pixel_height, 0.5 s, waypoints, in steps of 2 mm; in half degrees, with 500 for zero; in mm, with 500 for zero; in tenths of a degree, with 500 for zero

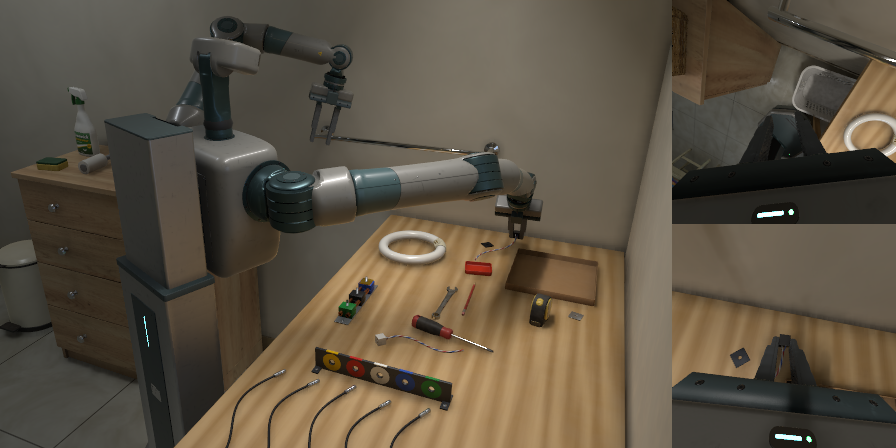R 557 761 1654, 21 83 52, 93 0 -37, 19. L -53 494 1794, -25 97 -2, 96 25 10, 40. Base. Camera 1553, 0 40 92, 100 1 0

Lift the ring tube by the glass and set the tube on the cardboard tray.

R501190477500499500481 L319138530 B500500500
